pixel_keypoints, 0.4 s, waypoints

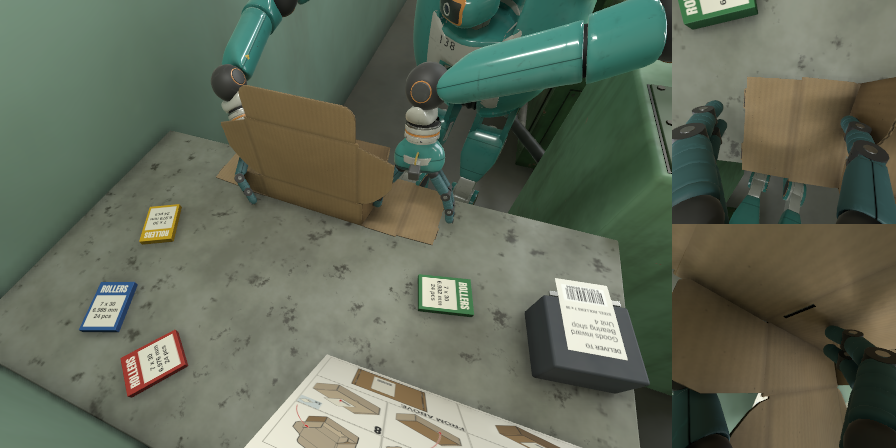R -138 -81 742, 36 91 23, 86 -42 30, 90, tips 0 -54 146, 12 53 146, -12 53 147. L 157 -35 674, 4 79 61, -93 -19 31, 126, tips 0 74 146, 12 -74 146, -12 -74 147. Base. Camera 1378, -5 -58 -81

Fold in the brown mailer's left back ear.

R421378526417467524464439529t500500500i500510501m500500500 L545376608515464527580457574t500501499i500500500m500501500 B500500500
